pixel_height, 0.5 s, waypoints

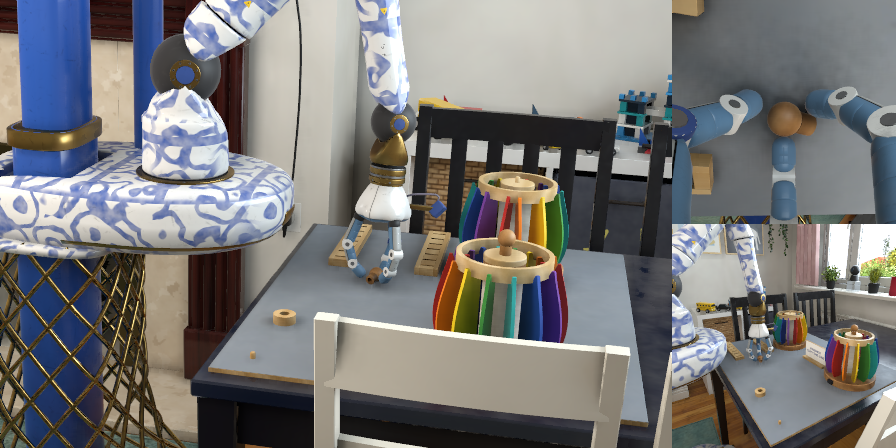R 93 614 1737, -6 99 -10, -52 -12 -85, 34, tips 0 -25 147, 22 13 147, -22 12 146. Base. Camera 640, 1 29 96, 100 -4 0

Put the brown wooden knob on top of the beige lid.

R375270026500500500472t500509500i493495500m507497500
